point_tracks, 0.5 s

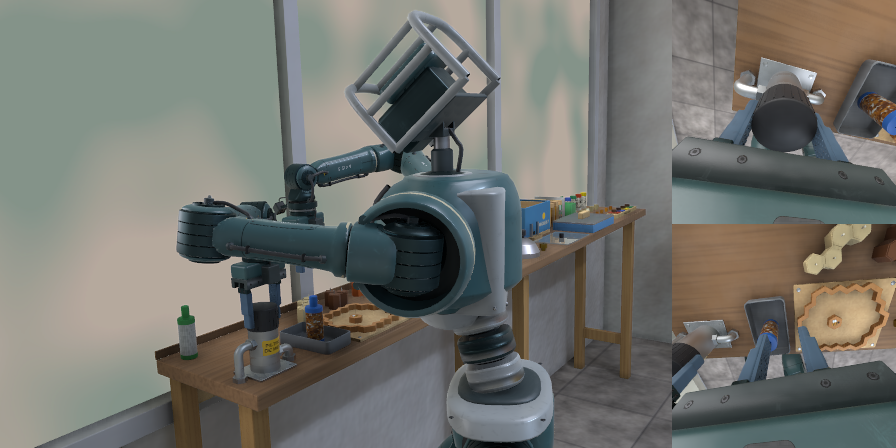R -71 97 1492, 5 99 15, 52 -16 84, 37. L -150 191 1299, 6 99 15, 63 -16 76, 65. Base. Camera 1379, -5 -99 -16
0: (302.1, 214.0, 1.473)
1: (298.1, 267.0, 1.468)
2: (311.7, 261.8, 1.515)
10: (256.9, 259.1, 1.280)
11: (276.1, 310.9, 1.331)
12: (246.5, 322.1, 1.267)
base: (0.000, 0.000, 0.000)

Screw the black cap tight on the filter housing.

0: (301.7, 214.1, 1.473)
1: (297.8, 267.1, 1.468)
2: (311.3, 262.0, 1.516)
10: (255.5, 259.3, 1.280)
11: (279.9, 309.6, 1.336)
12: (239.9, 323.2, 1.264)
